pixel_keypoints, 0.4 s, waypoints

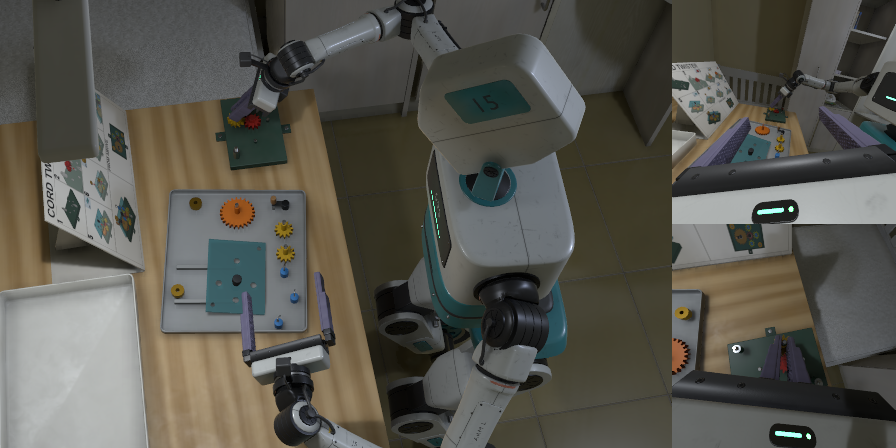R -224 -252 2145, -55 34 77, 17 -85 49, 10. L -96 120 1716, -12 -81 57, 95 -27 -18, 128. Base. Camera 1814, 5 -49 -87

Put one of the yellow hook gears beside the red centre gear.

R426302505400343506402332504 L453685500485582500409613500 B500500500
